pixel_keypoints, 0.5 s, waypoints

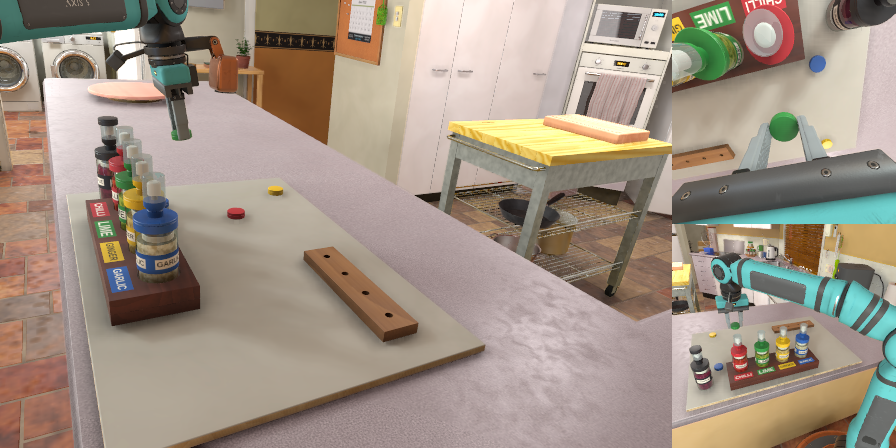R -292 -177 924, 4 89 46, -48 -39 79, 35. Camera 432, 9 -91 -40

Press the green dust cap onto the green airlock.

R269223343297342360293333358
